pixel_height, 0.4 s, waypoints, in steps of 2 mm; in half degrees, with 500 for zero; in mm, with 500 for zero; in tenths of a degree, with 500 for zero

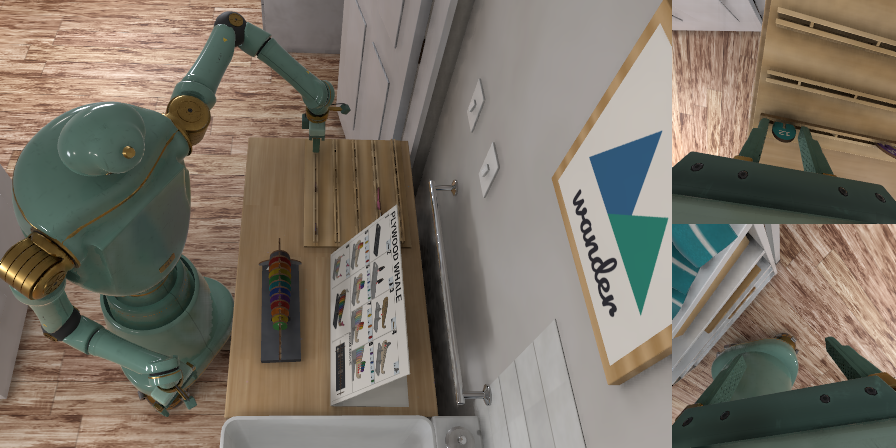R -349 1591 432, 0 100 0, -52 0 -86, 110. L 10 1356 1153, -1 100 0, 2 0 -100, 42. Base. Camera 2200, 4 85 53, 100 -5 0

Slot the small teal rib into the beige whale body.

R178393305 L315142420500500500492 B500500500
